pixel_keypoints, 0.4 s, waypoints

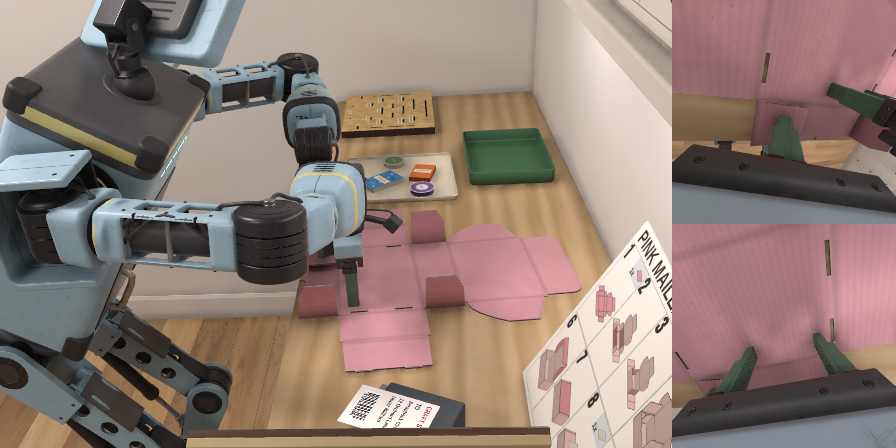R 30 113 1346, 10 87 48, 2 48 -88, 79. L -25 53 1448, 9 99 9, -1 9 -100, 0. Base. Camera 764, -8 -87 -48

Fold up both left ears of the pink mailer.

R510518506514578507517626504 L479412497485502509485499508 B500500500
